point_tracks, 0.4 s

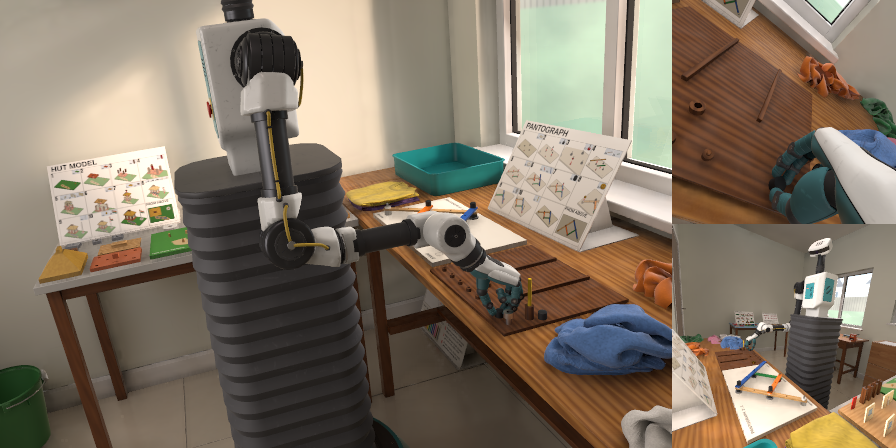R 341 178 1190, 13 93 34, 99 -16 7, 10, tips 16 34 123, 24 59 125, 6 59 125, -10 40 64, -21 39 58. Base. Camera 634, -12 -93 -34
0: (496.3, 255.6, 1.149)
1: (491.1, 309.2, 1.189)
2: (504.9, 306.8, 1.191)
3: (0.016, 0.034, 0.123)
4: (0.024, 0.059, 0.125)
5: (0.006, 0.059, 0.125)
6: (-0.010, 0.040, 0.064)
7: (-0.021, 0.039, 0.058)
base: (0.000, 0.000, 0.000)

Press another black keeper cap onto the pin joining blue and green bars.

0: (497.1, 231.7, 1.134)
1: (494.3, 286.6, 1.173)
2: (503.3, 284.7, 1.176)
3: (0.017, 0.053, 0.117)
4: (0.022, 0.048, 0.121)
5: (0.005, 0.049, 0.120)
6: (-0.010, 0.040, 0.060)
7: (-0.020, 0.039, 0.054)
